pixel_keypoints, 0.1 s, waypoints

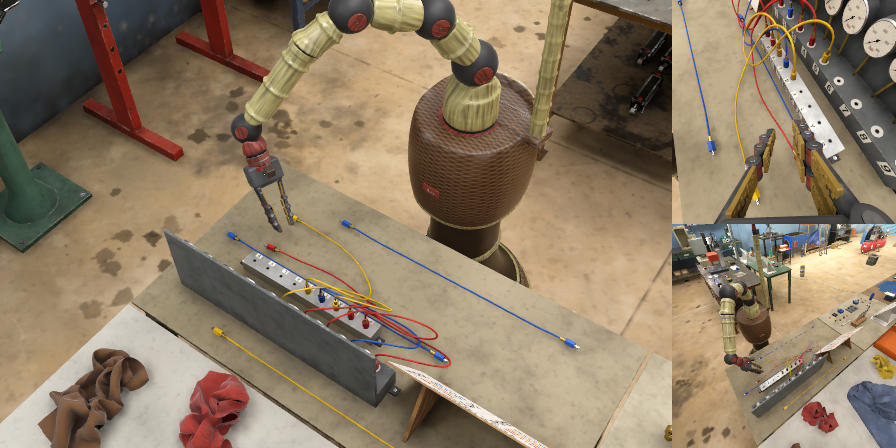R -146 -8 2189, 32 88 34, -86 42 -28, 28. Base. Camera 1792, -6 -65 -76

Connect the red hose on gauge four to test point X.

R425442492446487506433501504 B500499500
